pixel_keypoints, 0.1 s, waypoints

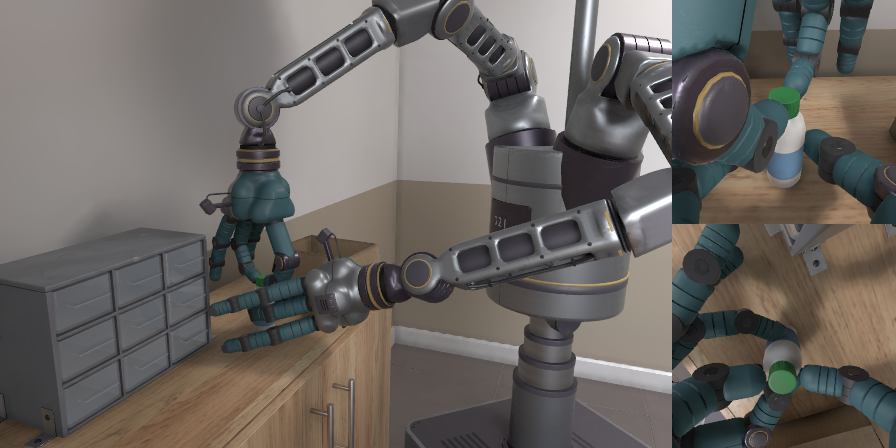R -148 123 1055, 0 98 21, -64 -16 75, 31, tips 0 -32 207, 37 134 227, 0 28 210, -37 135 227. L -138 163 1057, -85 21 49, 46 -19 87, 35, tips 0 33 231, 37 -136 228, 0 -30 234, -37 -125 232. Camera 442, 0 -98 -21

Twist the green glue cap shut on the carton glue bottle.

R424503500438592506415585493t500499500i500525484m500503500r500523485 L480606499437614494426623506t500477492i500493495m500533486r500500500
